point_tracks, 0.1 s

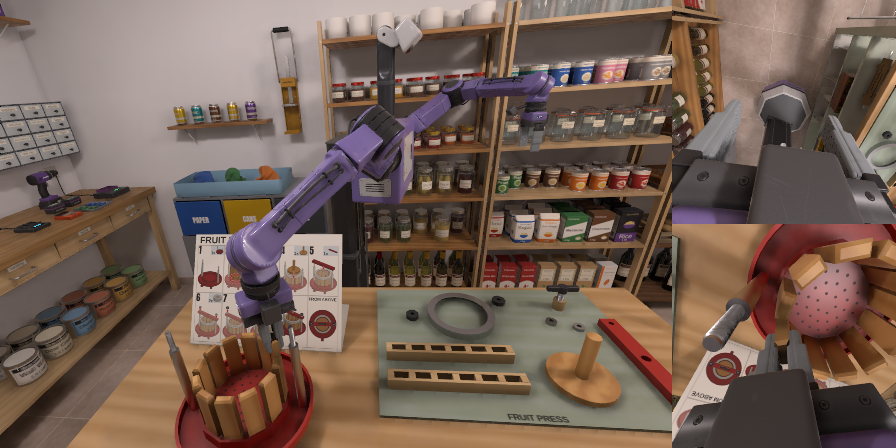R -125 232 624, 7 91 40, -87 25 -42, 13. L 724 -295 1187, 7 91 40, -13 41 -90, 94. Base. Camera 625, -7 -91 -40
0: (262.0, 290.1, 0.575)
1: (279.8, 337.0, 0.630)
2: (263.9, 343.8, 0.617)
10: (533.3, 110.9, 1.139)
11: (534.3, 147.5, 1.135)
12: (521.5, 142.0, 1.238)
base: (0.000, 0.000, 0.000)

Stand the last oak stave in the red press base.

0: (264.1, 299.4, 0.584)
1: (278.4, 346.2, 0.636)
2: (268.9, 350.4, 0.628)
10: (533.2, 111.0, 1.140)
11: (534.2, 147.5, 1.136)
12: (521.4, 142.0, 1.239)
